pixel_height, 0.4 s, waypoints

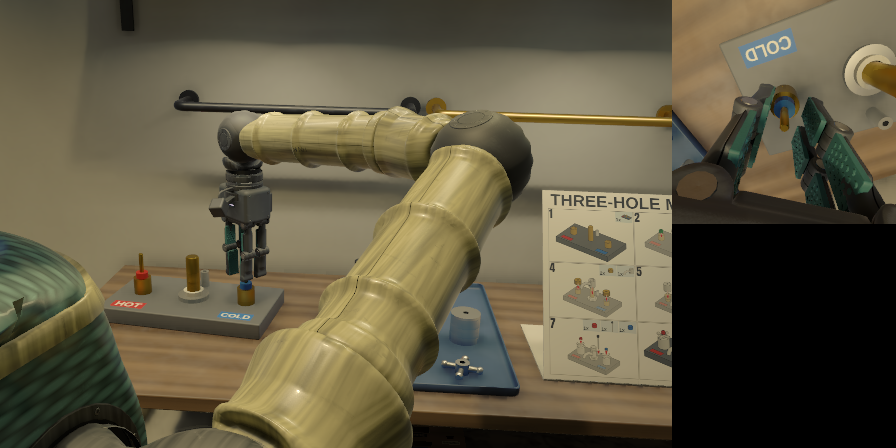R -150 434 1108, 0 100 0, -69 0 72, 29. Base. Camera 536, 1 30 95, 100 -2 0

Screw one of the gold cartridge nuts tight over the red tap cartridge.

R255241152500499500504 B500500500
